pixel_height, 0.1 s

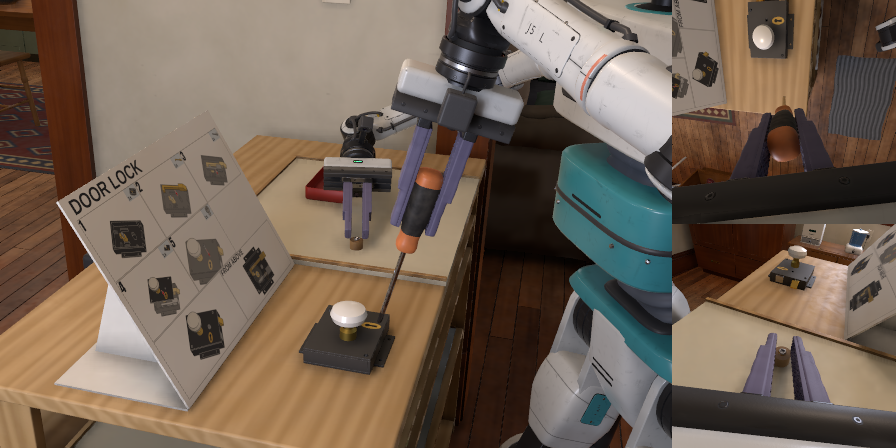R 49 567 1260, -2 41 -91, -100 0 2, 19. L 97 344 799, -24 97 2, 96 24 -10, 29. Base. Camera 610, 1 40 91, 100 -2 0

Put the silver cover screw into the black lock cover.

R356230041500500500500 L414217266500500500473 B500500500
